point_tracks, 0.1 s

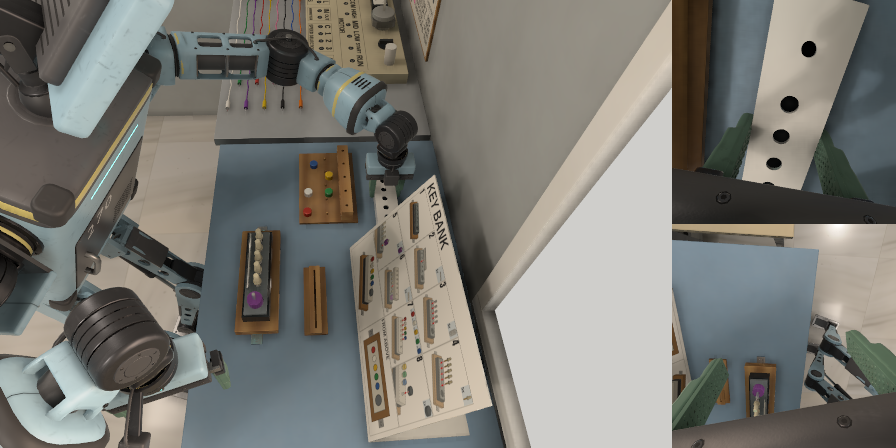R -206 223 586, -2 57 82, -94 26 -20, 110. L 124 -82 1142, -3 56 83, 100 -2 5, 55. Base. Camera 920, 2 -56 -83
0: (147.7, 365.5, 0.487)
1: (226.7, 377.0, 0.600)
2: (125.6, 410.6, 0.573)
10: (390.1, 158.5, 1.043)
11: (398.3, 190.4, 1.144)
12: (369.3, 190.9, 1.140)
base: (0.000, 0.000, 0.000)

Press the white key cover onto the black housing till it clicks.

0: (147.4, 365.6, 0.487)
1: (226.4, 377.1, 0.599)
2: (125.3, 410.7, 0.573)
10: (390.3, 152.6, 1.023)
11: (396.8, 186.4, 1.122)
12: (371.1, 185.2, 1.121)
